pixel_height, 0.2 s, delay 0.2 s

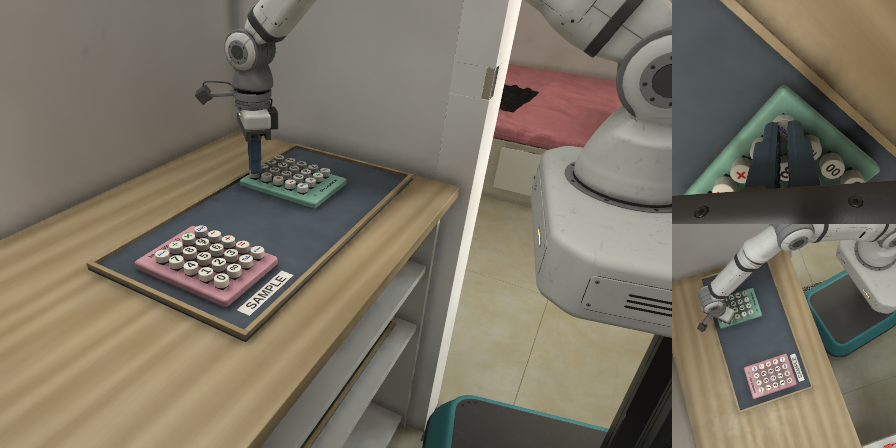R -141 430 937, 0 100 0, -29 0 96, 6. Base. Camera 482, 2 51 86, 100 -4 0

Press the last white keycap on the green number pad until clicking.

R254158067499500499540 B500500500
